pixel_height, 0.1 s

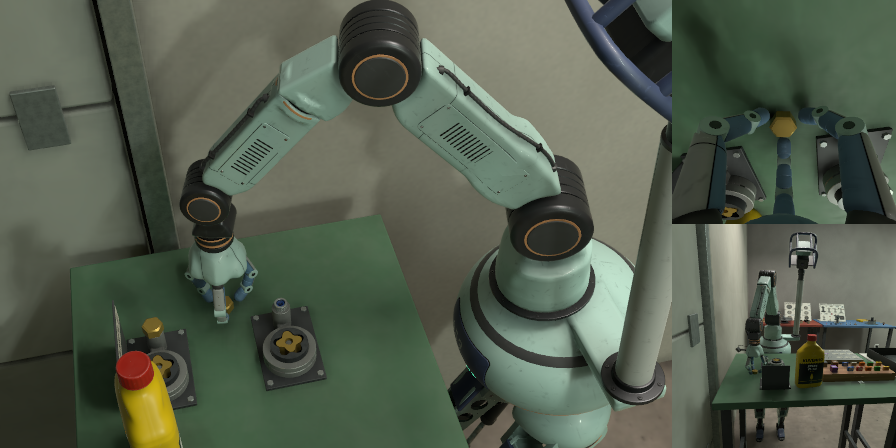R -194 1154 934, -1 100 0, 89 0 -45, 39, tips 0 -28 146, 24 14 146, -24 14 147. Base. Camera 1172, -1 72 69, 100 1 0

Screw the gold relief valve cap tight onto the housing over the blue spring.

R223300018500500500491t500504500i496498500m505497500 B500500500
